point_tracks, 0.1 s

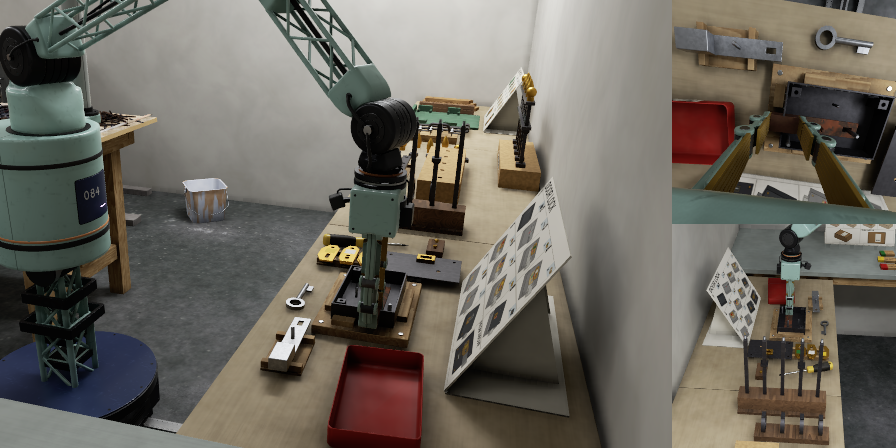R 65 153 1148, -4 93 35, 23 -33 91, 51. Base. Camera 1362, 4 -93 -35
0: (374.6, 246.0, 1.105)
1: (366.8, 315.0, 1.115)
2: (373.8, 297.4, 1.180)
base: (0.000, 0.000, 0.000)

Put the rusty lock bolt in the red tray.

0: (376.1, 232.6, 1.098)
1: (368.8, 300.9, 1.113)
2: (374.8, 286.2, 1.169)
